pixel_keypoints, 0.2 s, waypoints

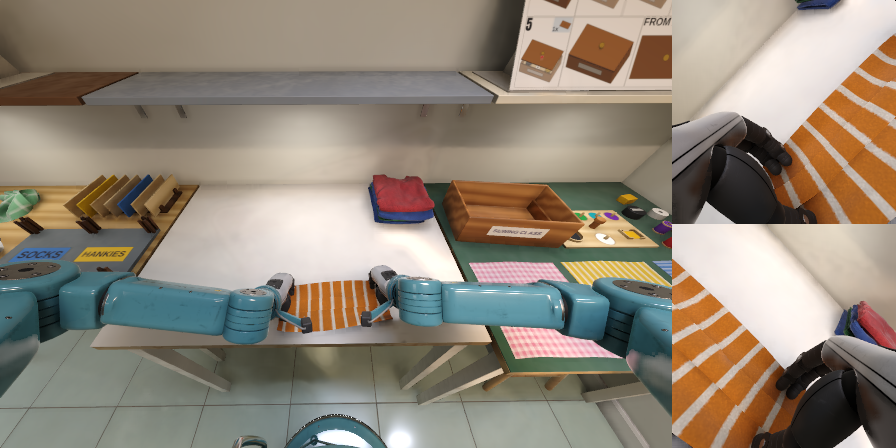R 107 186 575, 0 70 72, -13 -71 69, 50, tips 15 14 124, 21 79 126, 4 80 125. L -121 200 561, 0 69 72, 2 72 -69, 50, tips 15 -14 125, 21 -79 125, 4 -80 125. Base. Head 0 46. Camera 1339, 0 -70 -72

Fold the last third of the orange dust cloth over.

R549576481544632487538597480t500499500i500500500m500500500 L441586486448642492452605484t500500500i500500500m500501500 E500499
